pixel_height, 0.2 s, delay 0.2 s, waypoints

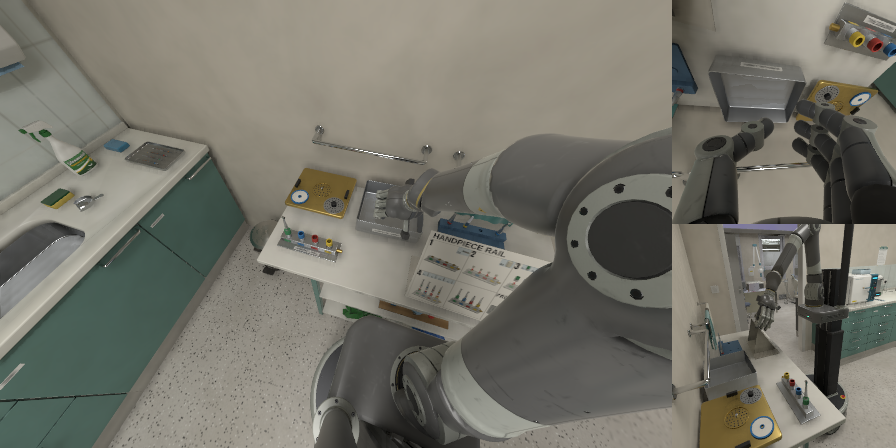R 188 597 477, -8 85 52, -99 -14 8, 27, tips 0 -26 176, 30 24 178, 0 24 178, -30 24 178. Base. Camera 903, 0 82 57, 100 0 0

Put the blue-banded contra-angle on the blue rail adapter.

R429205288497490499499t500499500i500499500m500500500r500500500 B500500500
